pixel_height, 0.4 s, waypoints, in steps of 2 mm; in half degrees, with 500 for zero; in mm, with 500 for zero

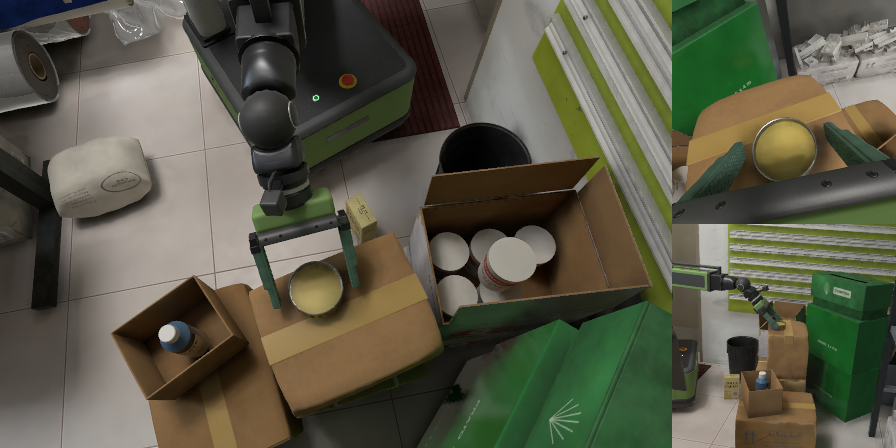R -63 646 158, 18 71 -69, -97 0 -25, 110. Camera 1206, -4 93 37, 100 5 0

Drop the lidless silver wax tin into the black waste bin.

R314287278502500500500
